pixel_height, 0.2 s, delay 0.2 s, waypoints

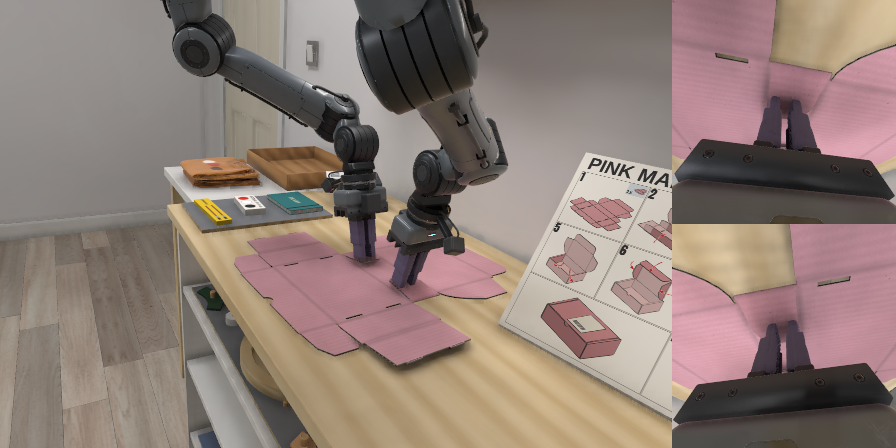R 143 378 796, -14 97 22, -84 0 -54, 12. L 78 378 903, 14 97 -22, 85 0 53, 13. Base. Camera 402, 2 34 94, 100 -6 0

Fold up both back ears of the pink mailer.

R411266044501500500528 L364239043499499499527 B500500500
